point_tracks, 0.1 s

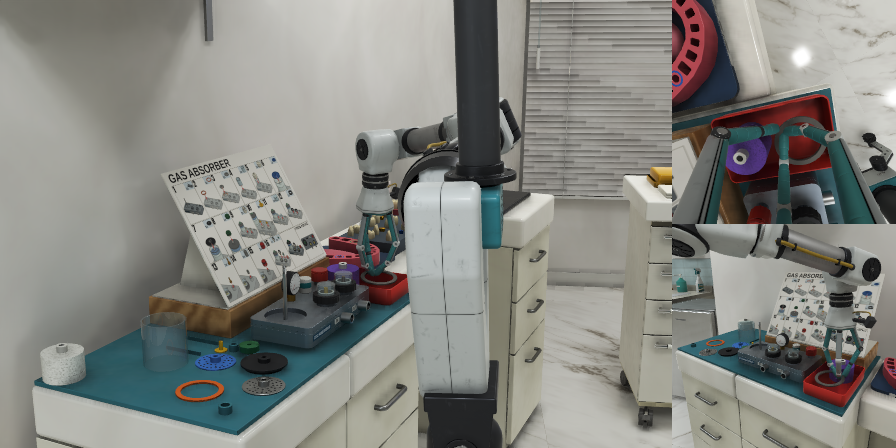R 87 108 2059, 0 95 30, 34 29 -90, 3, tips 0 -14 198, 4 3 199, -4 2 199. Base. Camera 665, -1 -97 -24
0: (373.6, 220.1, 2.022)
1: (370.9, 267.9, 2.069)
2: (374.7, 271.3, 2.048)
3: (0.000, -0.014, 0.198)
4: (0.004, 0.003, 0.199)
5: (-0.004, 0.002, 0.199)
base: (0.000, 0.000, 0.000)

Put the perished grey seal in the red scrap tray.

0: (373.1, 230.1, 2.030)
1: (371.8, 277.8, 2.075)
2: (375.5, 281.0, 2.055)
3: (0.000, -0.006, 0.196)
4: (-0.008, -0.005, 0.194)
5: (0.007, -0.004, 0.195)
